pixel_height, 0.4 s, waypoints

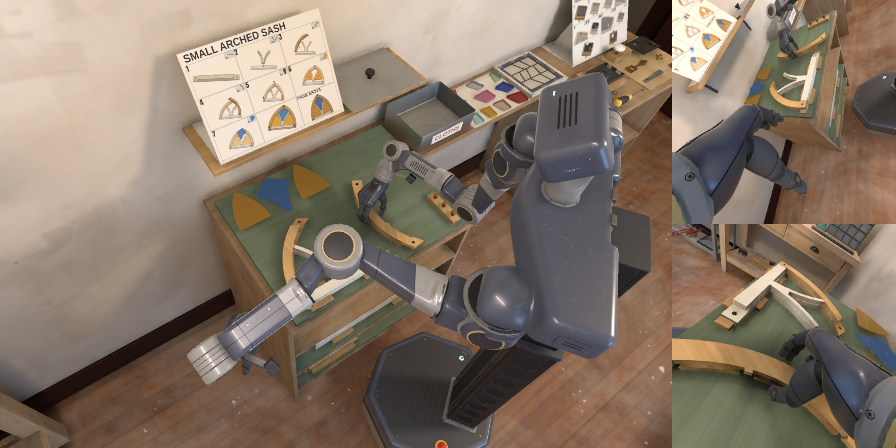R 181 1266 935, 13 97 -18, -80 0 -59, 49, tips 15 15 124, 23 79 125, 6 79 125, -10 40 66, -22 39 60. L -143 1035 390, 0 100 -1, -27 -1 -96, 96, tips 15 12 123, 21 -106 124, 4 -106 125, -13 -107 122, -28 -104 102. Base. Camera 1314, 3 81 58, 100 -4 0

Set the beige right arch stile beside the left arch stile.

R373216048500500500475t502514500i499487501m497487503r500500500l501500500 L255345279 B500500500
